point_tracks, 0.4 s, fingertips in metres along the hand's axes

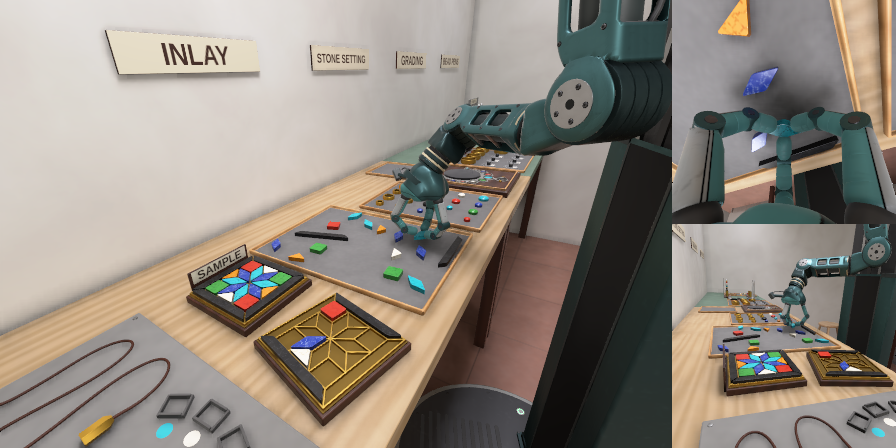R 193 24 715, 5 91 41, 100 -4 -4, 20, tips 0 -18 136, 15 9 137, -17 10 138. Base. Camera 352, -5 -91 -41
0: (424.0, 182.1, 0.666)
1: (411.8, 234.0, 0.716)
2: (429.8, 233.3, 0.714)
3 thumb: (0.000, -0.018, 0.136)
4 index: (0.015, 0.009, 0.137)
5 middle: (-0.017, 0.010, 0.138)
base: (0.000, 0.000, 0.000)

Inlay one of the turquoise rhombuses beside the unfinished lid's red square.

0: (386.8, 184.5, 0.634)
1: (379.7, 239.5, 0.679)
2: (391.1, 238.3, 0.682)
3 thumb: (0.000, -0.015, 0.135)
4 index: (0.006, 0.005, 0.131)
5 middle: (-0.006, 0.004, 0.130)
